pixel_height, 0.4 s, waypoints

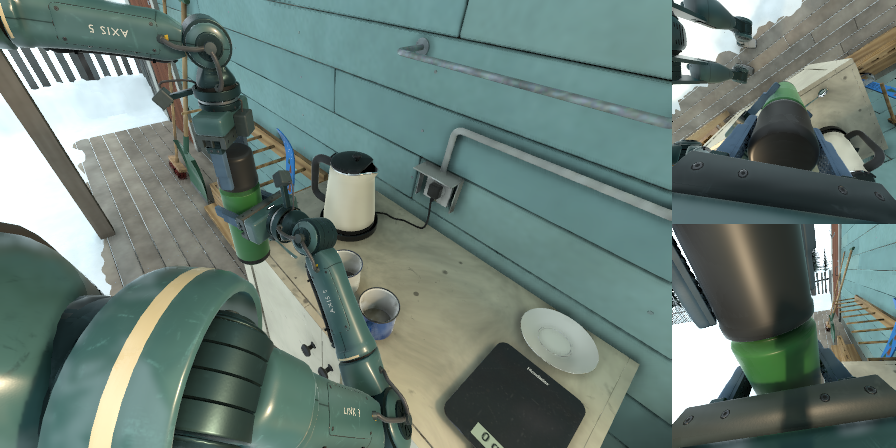R -194 382 497, -79 12 60, 60 0 80, 72. L -179 300 486, 0 100 0, 14 0 99, 73. Camera 625, 2 66 75, 100 -2 0

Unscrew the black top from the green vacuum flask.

R237201243500500499490 L235170325500500500515
